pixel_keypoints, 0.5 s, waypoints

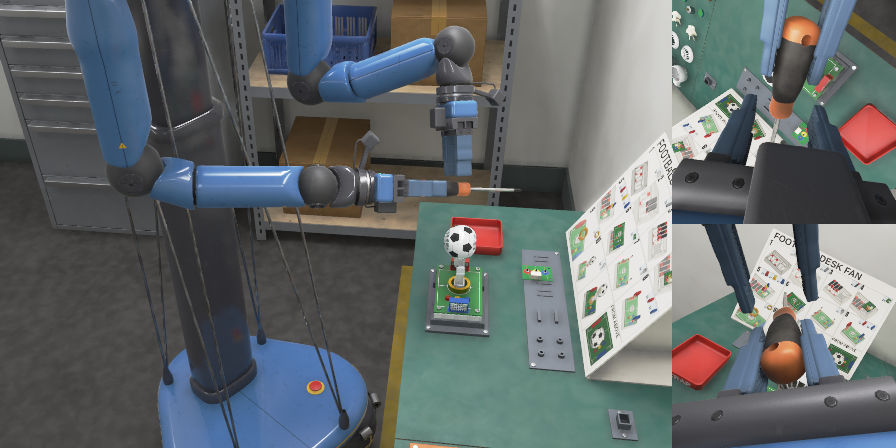R 185 -66 1430, 98 1 17, 17 8 -98, 33. L 225 -101 1435, 4 99 9, -20 -8 98, 52. Base. Camera 1045, -3 -80 -60

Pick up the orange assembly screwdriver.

R538435496598444489602444512 L620304512608398516634401520 B500500500
